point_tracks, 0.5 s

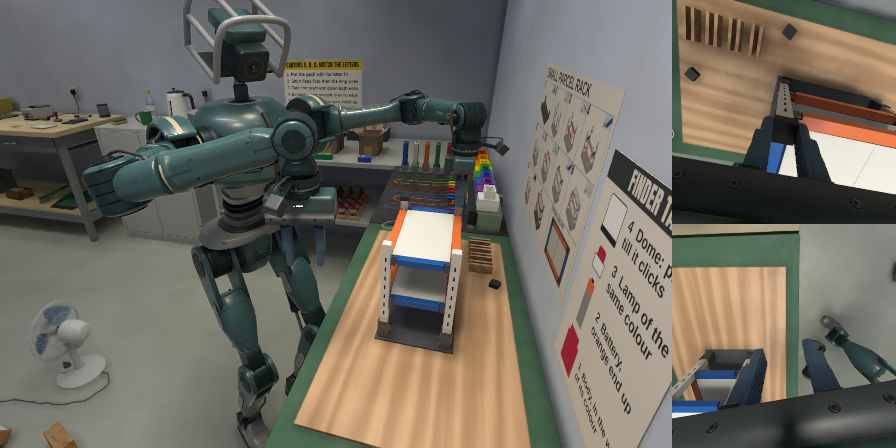R -52 57 647, 3 90 44, -100 -1 9, 41. L 314 -61 960, 4 90 44, -30 43 -85, 24. Base. Camera 645, -3 -89 -45
0: (299.1, 191.1, 0.594)
1: (322.0, 256.6, 0.644)
2: (287.0, 256.1, 0.650)
10: (464.0, 152.8, 0.906)
11: (458.4, 202.3, 0.941)
12: (458.7, 195.7, 0.978)
base: (0.000, 0.000, 0.000)

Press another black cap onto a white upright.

0: (301.3, 192.0, 0.593)
1: (323.9, 257.5, 0.644)
2: (288.6, 256.9, 0.649)
10: (464.5, 156.5, 0.911)
11: (458.7, 203.7, 0.956)
12: (458.9, 200.6, 0.973)
base: (0.000, 0.000, -0.001)
